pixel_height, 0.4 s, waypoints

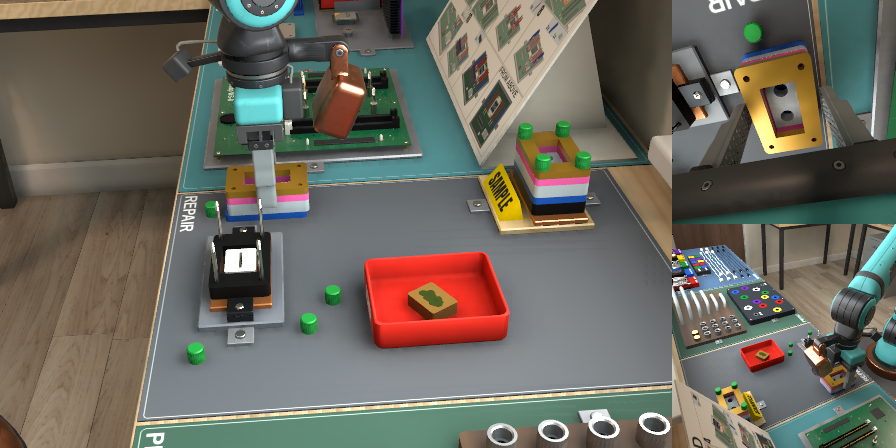R -92 470 817, 0 100 -1, -6 1 100, 66. Camera 506, -2 55 84, 100 3 0

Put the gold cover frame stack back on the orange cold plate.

R267187024500500500499
